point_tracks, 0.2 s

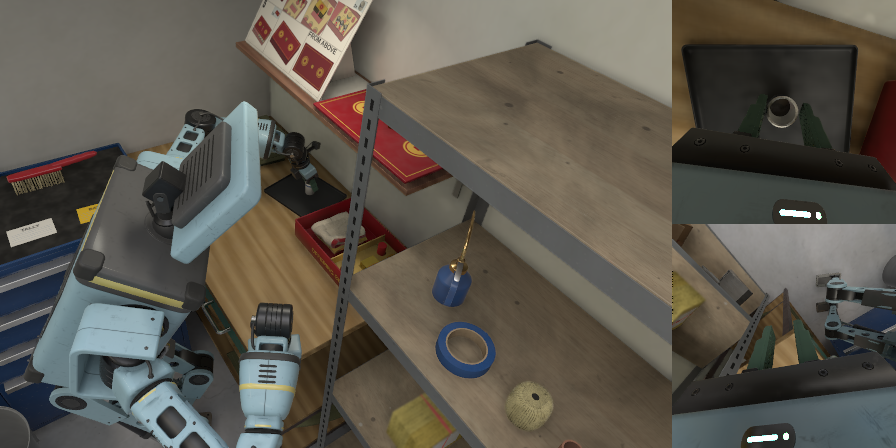R -141 346 1125, -8 73 68, -98 5 -18, 26. L -93 -147 1812, 23 55 80, 57 59 -57, 44. Base. Camera 1182, 9 -73 -68
0: (273.7, 344.1, 1.043)
1: (283.8, 372.4, 1.129)
2: (263.6, 374.5, 1.121)
10: (300.6, 162.2, 1.716)
11: (314.6, 188.1, 1.794)
12: (305.4, 178.7, 1.830)
base: (0.000, 0.000, 0.000)

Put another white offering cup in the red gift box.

10: (300.4, 162.1, 1.716)
11: (314.2, 187.6, 1.795)
12: (305.5, 178.8, 1.830)
